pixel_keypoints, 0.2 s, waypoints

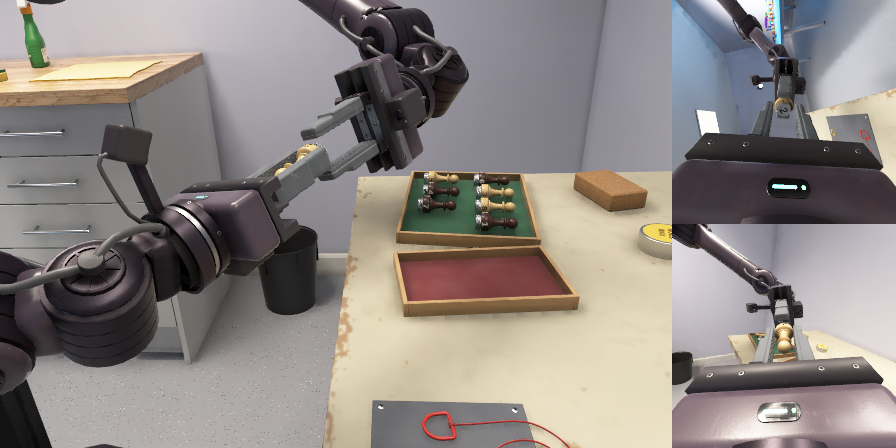R -30 -54 487, 60 -51 61, 71 1 -70, 26. L -11 -69 507, -60 48 -64, 35 88 33, 31. Camera 350, -5 -90 -43

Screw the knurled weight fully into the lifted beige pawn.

R368513496461418485469400518 L555325500486411504490367494
